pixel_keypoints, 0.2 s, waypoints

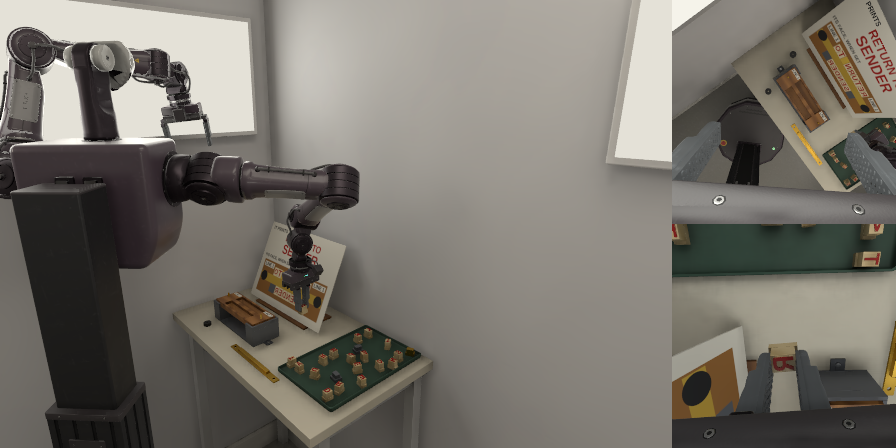R -106 252 1334, 1 96 28, -71 20 -68, 19. L -456 -250 1346, 11 91 39, 99 -12 0, 110. Base. Camera 738, -1 -96 -28

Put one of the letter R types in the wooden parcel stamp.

R446559522451609518443614524 L345321501 B500500500
